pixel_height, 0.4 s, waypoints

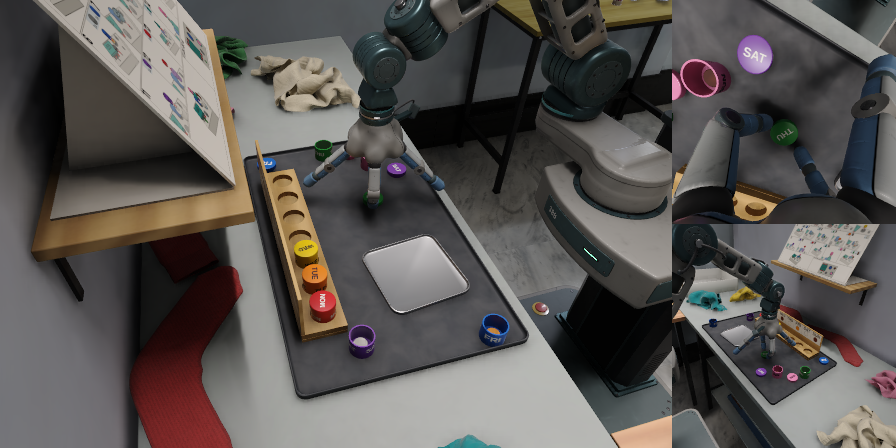R 65 613 745, 1 100 0, -6 0 -100, 47, tips 0 -33 158, 124 0 138, 0 33 157, -124 0 138. Base. Camera 650, -1 69 73, 100 1 0

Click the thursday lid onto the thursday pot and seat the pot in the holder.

R372193026500500500499t500501500i500500500m500500500r500500500 B500500500
